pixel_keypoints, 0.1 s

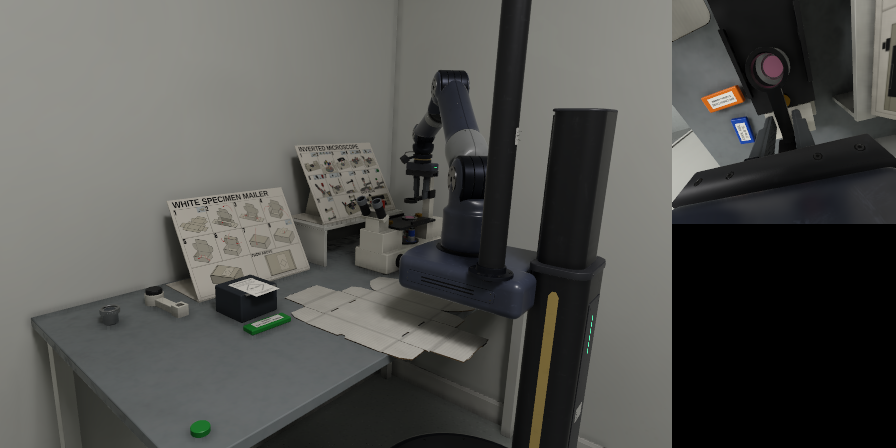R 314 -106 1723, -1 97 23, -74 -16 66, 25. Base. Camera 1265, 2 -97 -22

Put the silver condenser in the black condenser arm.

hold
